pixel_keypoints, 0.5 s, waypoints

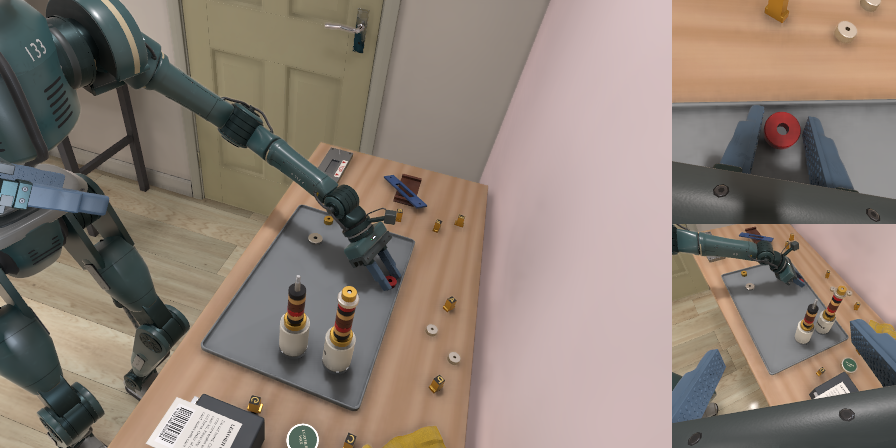R -296 -36 495, 59 12 80, 76 26 -60, 110. L 123 125 1000, 53 83 17, -56 49 -66, 36. Base. Camera 758, 10 -75 -66

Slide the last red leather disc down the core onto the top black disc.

L526510492549584497557568488
